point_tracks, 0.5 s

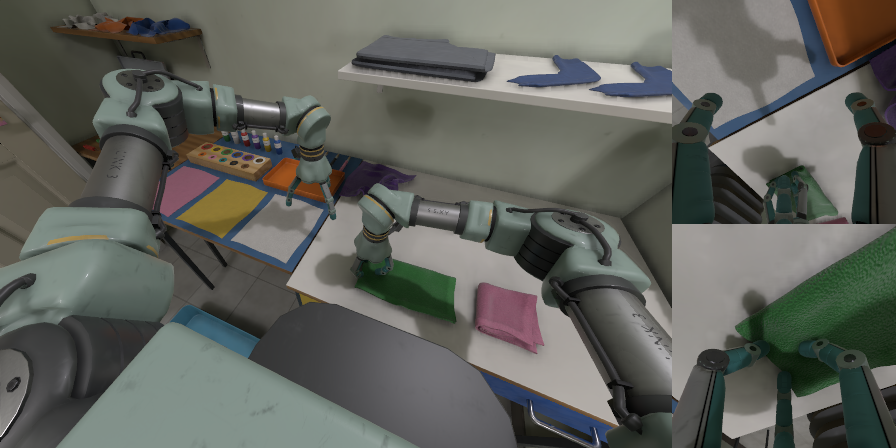R 91 122 632, 0 67 75, 13 74 -66, 39, tips 0 -28 147, 24 14 146, -24 14 146. L -59 -72 672, 0 67 74, 39 -69 62, 142, tips 0 82 147, 71 -41 146, -71 -41 147. Base. Head 22 48. Camera 1322, 0 -67 -75
0: (372.6, 240.4, 0.542)
1: (365.0, 257.4, 0.651)
2: (369.8, 275.7, 0.612)
3: (0.000, -0.028, 0.147)
4: (0.024, 0.014, 0.146)
5: (-0.024, 0.014, 0.146)
10: (312.5, 164.4, 0.583)
11: (326.6, 183.3, 0.722)
12: (302.7, 217.0, 0.622)
13: (0.000, 0.082, 0.147)
14: (0.071, -0.041, 0.146)
15: (-0.071, -0.041, 0.147)
base: (0.000, 0.000, 0.000)
head: (0.383, 0.837)

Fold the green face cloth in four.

0: (372.7, 241.2, 0.544)
1: (365.7, 260.1, 0.648)
2: (369.4, 274.1, 0.618)
3: (0.000, -0.020, 0.147)
4: (0.018, 0.011, 0.146)
5: (-0.017, 0.010, 0.147)
10: (312.5, 164.4, 0.584)
11: (326.6, 183.3, 0.723)
12: (302.7, 217.0, 0.623)
13: (0.000, 0.082, 0.146)
15: (-0.071, -0.041, 0.146)
head: (0.381, 0.838)
